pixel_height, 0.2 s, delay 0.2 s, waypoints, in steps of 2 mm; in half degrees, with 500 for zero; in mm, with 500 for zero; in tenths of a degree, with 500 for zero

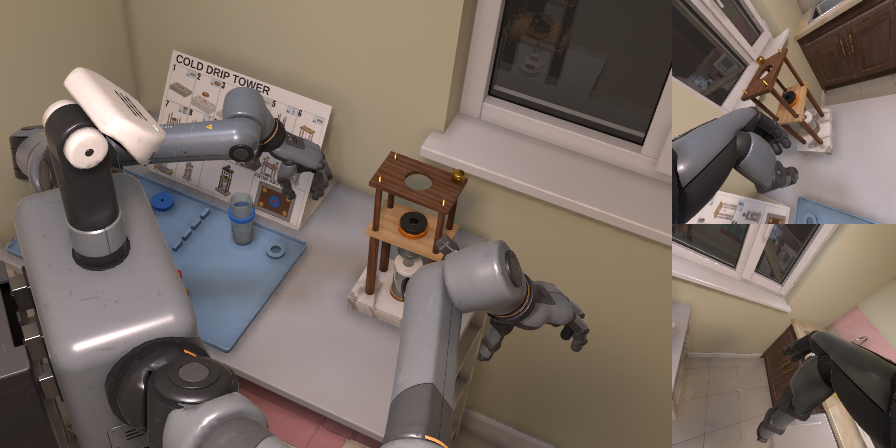R 284 977 733, 0 100 0, 92 0 40, 96, tips 17 -13 122, 29 106 123, 6 107 125, -18 107 121. L -22 1219 1252, 0 100 0, -98 0 -18, 29, tips 17 -24 123, 26 -69 124, 6 -70 125, -13 -40 66. Base. Camera 2315, 2 72 69, 100 -3 0

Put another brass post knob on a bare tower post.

R524338669500500500500 L266216513500514501501t500501500i501500500m500500500r500500500 B500500500
